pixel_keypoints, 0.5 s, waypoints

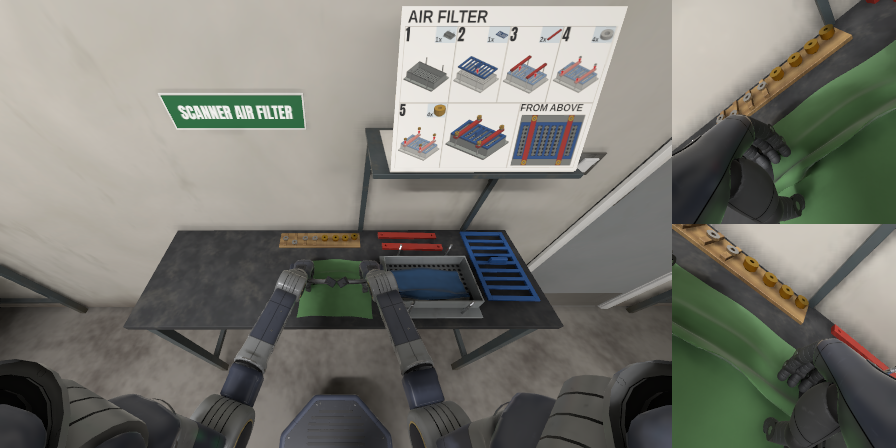R 99 206 848, -4 64 77, 0 -77 64, 45, tips 15 17 124, 21 77 125, 4 77 125, -13 78 121, -28 79 109. L -94 204 850, 4 63 77, 0 77 -63, 45, tips 14 -17 125, 21 -76 126, 4 -76 125, -13 -77 122, -27 -79 110. Base. Head 0 49. Camera 789, 0 -66 -75

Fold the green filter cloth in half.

R531561499527595507526575495t500503500i500489500m500490500r500490500l500491500 L468560499472592511474576491t501493500i500512500m500508500r500510500l500509499 B500500500
